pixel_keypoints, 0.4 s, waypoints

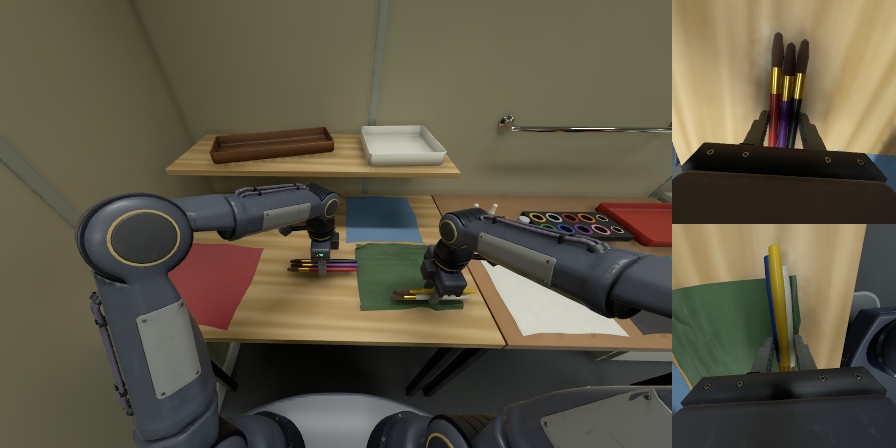R 241 173 567, 0 74 67, 1 67 -74, 28. L -38 114 647, -1 74 67, 0 -67 74, 43. Base. Head 0 42. Camera 549, 0 -74 -67

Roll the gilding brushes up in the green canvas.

R620558492601592489606614499 L498522475498555474498578482 B500500500 E500500
